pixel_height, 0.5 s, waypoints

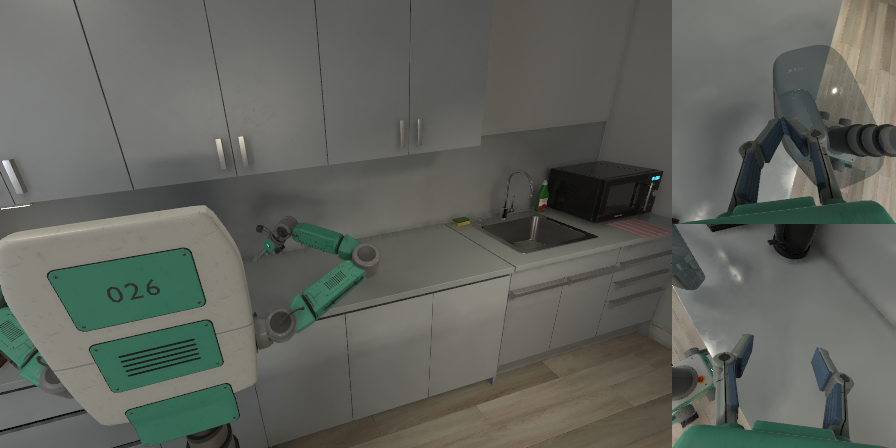R -362 621 1238, -62 71 34, 48 0 88, 69. L -718 659 1090, 55 78 29, 67 -21 -71, 4. Base. Camera 876, -3 37 93, 100 7 0

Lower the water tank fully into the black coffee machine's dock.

R262255255500500500500 L166286219500500499496 B496652499
